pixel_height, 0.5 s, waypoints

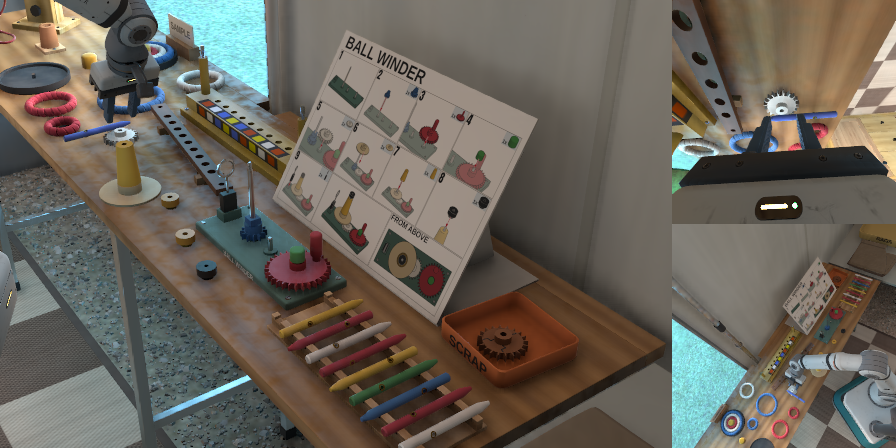R -397 679 1540, -26 90 35, -81 -1 -59, 36. Base. Camera 745, 0 51 86, 100 0 0

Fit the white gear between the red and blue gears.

R120127026500501500497 B500500500
